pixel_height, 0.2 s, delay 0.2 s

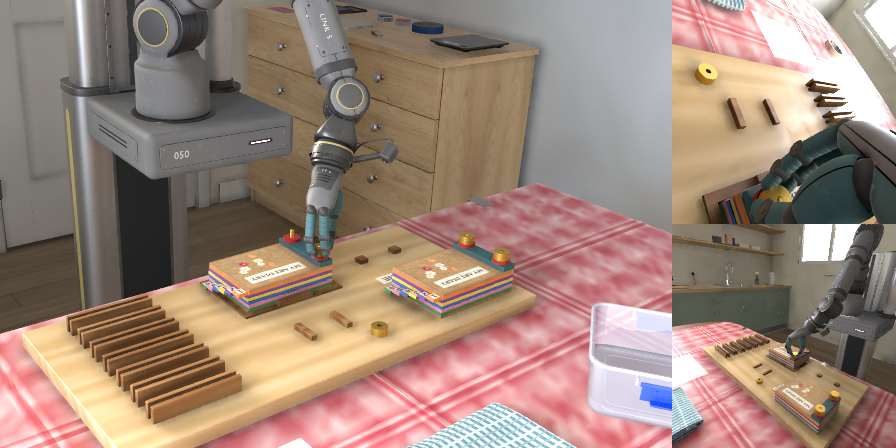R 4 514 1121, 1 100 0, -37 1 -93, 11, tips 17 28 104, 21 49 105, 6 56 107. Base. Camera 600, 2 39 92, 100 -4 0

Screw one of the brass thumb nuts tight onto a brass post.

R321246084501561500489t502511497i499498500m498486495 B500500500
